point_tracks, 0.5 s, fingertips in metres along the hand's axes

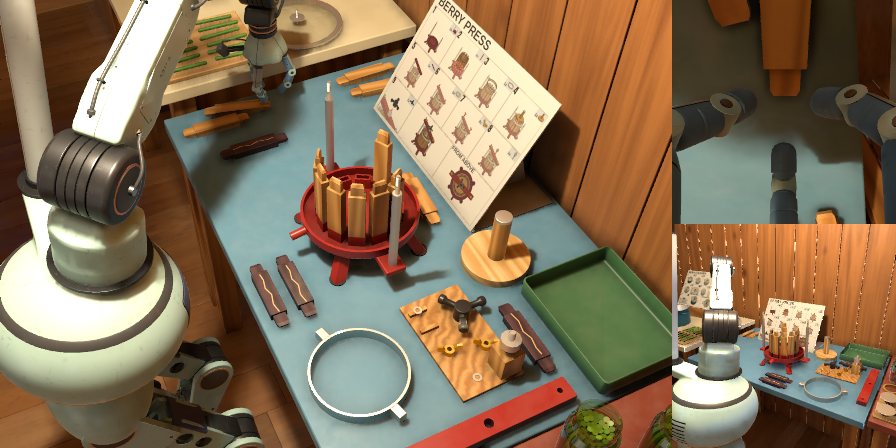R -151 -303 1758, 1 68 74, 33 -70 64, 39, tips 0 -28 147, 24 14 147, -23 13 146. Base. Camera 1136, -1 -68 -73
0: (263.4, 42.2, 1.670)
1: (262.3, 95.5, 1.740)
2: (272.4, 80.0, 1.777)
3 thumb: (0.000, -0.028, 0.147)
4 index: (0.024, 0.014, 0.147)
5 middle: (-0.023, 0.013, 0.146)
base: (0.000, 0.000, 0.000)

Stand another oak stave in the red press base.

0: (264.6, 56.8, 1.697)
1: (263.5, 108.7, 1.766)
2: (273.6, 93.2, 1.804)
5 middle: (-0.024, 0.014, 0.146)
